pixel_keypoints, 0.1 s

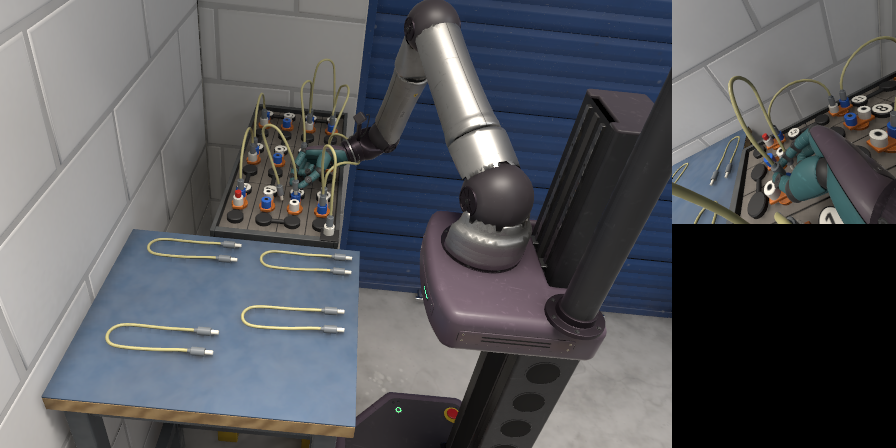R -89 -96 1303, -51 79 -33, -84 -38 39, 2, tips 15 35 124, 16 58 125, 6 45 63, -10 43 56, -22 42 51. Base. Camera 792, 9 -79 -61

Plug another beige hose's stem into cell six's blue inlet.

R488382502464440503458437501t502518494i503482493m500500500r500500500l500500500
